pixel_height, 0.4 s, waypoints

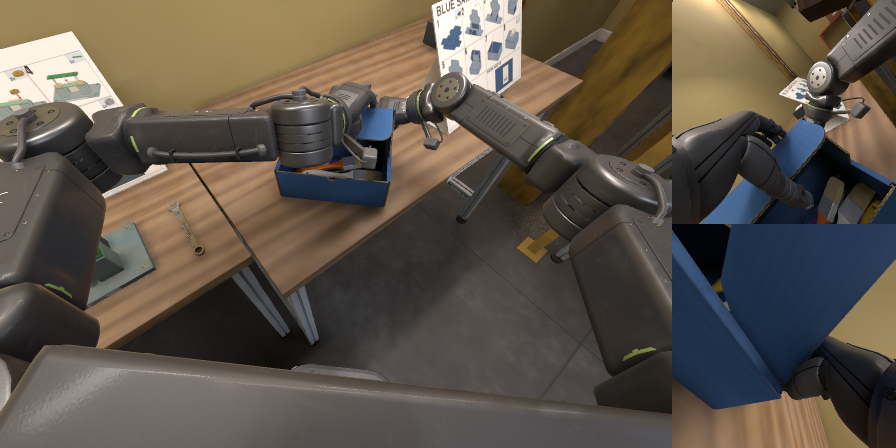R 99 441 550, -15 90 41, -96 -23 16, 0, tips 12 40 102, 19 38 104, 5 39 104, -9 36 47, -18 35 43. L 46 316 416, 21 86 46, -37 50 -78, 74, tips 13 7 104, 19 -81 106, 5 -78 105, -11 -82 103, -23 -84 88. Base. Head 6 57. Camera 511, 0 84 54, 100 0 0

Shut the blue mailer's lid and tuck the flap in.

R375132067500500500500t505528482i495485492m498485490r500499500l500500500 L359124192495502502492t499496501i499501500m499502503r500498499l500500500 B500500500
